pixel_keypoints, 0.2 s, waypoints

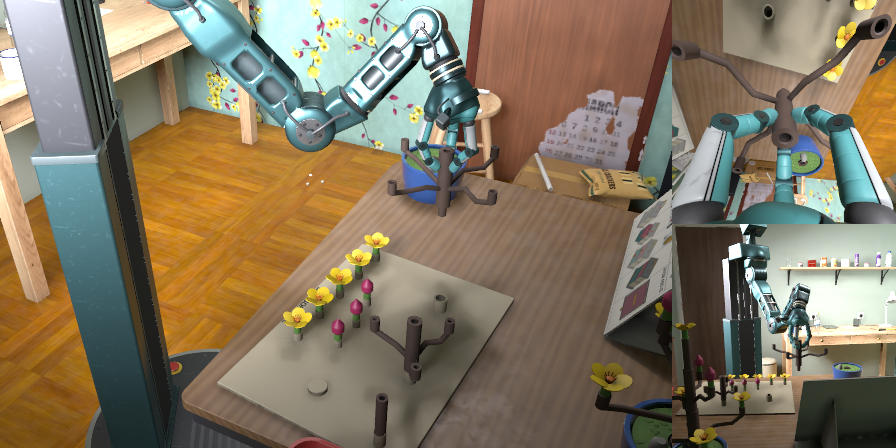R 202 -113 1246, 0 84 55, -67 -41 62, 20, tips 0 -17 151, 16 9 151, -17 10 151. Base. Camera 824, 0 -83 -55

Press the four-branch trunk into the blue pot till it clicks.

R614292534620388531596376533t500533476i459477460m541476460 B500500500
